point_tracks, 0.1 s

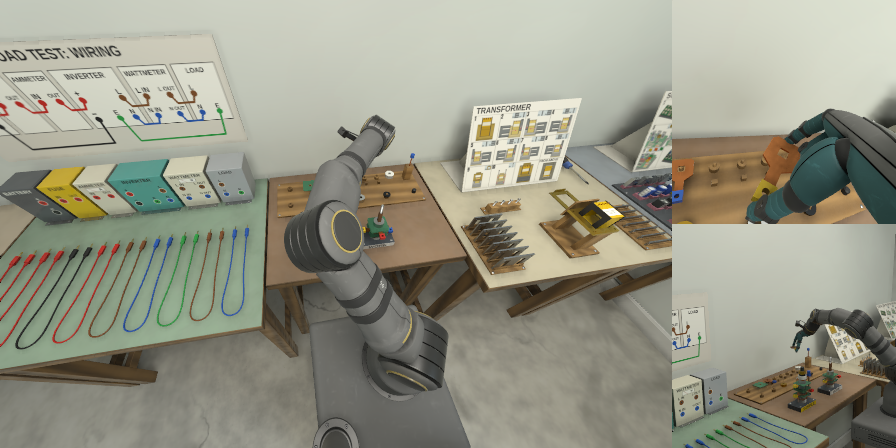R 75 -205 717, -34 40 85, 53 -67 52, 46, tips 11 0 105, 13 79 106, 5 38 52. Base. Head -10 52. Camera 613, 0 -61 -79
0: (377.2, 130.8, 0.615)
1: (353.5, 164.4, 0.700)
2: (363.2, 153.6, 0.735)
3: (0.011, 0.000, 0.105)
4: (0.013, 0.079, 0.106)
5: (0.005, 0.038, 0.052)
base: (0.000, 0.000, 0.000)
head: (-0.173, 0.909)

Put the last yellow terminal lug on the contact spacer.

0: (382.7, 134.9, 0.572)
1: (358.7, 166.7, 0.668)
2: (369.3, 159.2, 0.691)
3: (0.013, 0.013, 0.106)
4: (0.014, 0.066, 0.106)
